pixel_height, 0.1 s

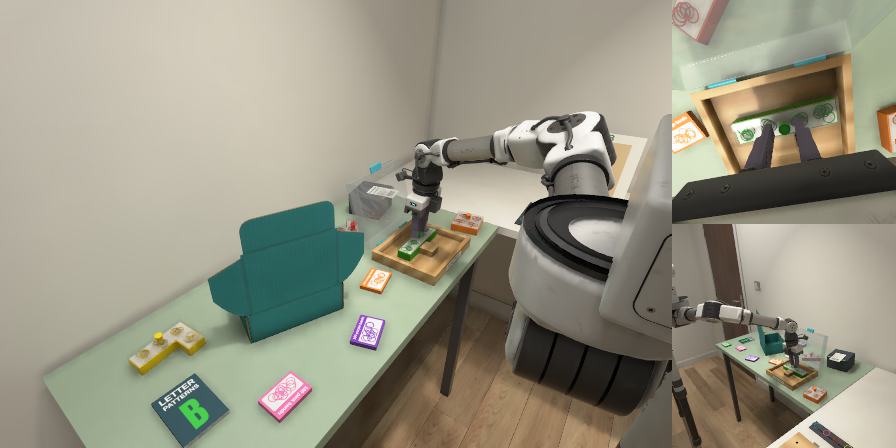R 215 535 882, -4 100 5, 63 -1 78, 29. Base. Camera 599, -1 50 87, 100 2 0

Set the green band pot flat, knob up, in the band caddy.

R418229065495500495500 B500500500
